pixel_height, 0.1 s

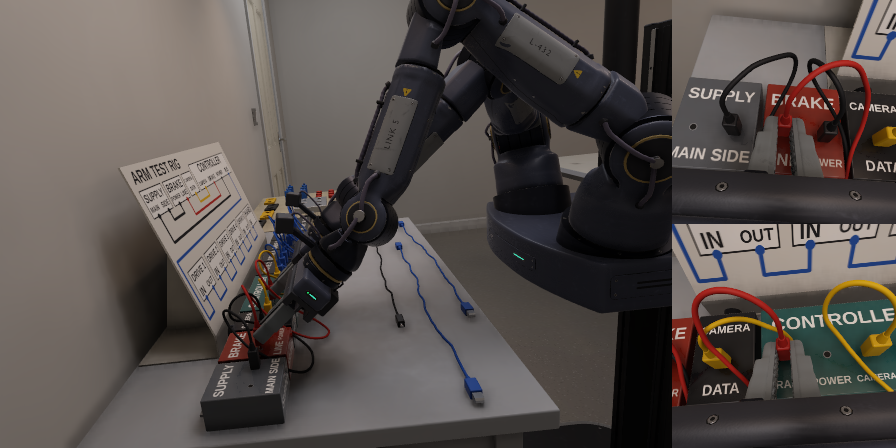R -141 298 743, -75 66 -1, -2 0 100, 11. L -136 295 577, -75 66 -1, -2 0 100, 11. Base. Camera 371, -3 25 97, 99 10 0

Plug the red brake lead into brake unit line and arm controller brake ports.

R276288071500500499489 L264331072500500499489
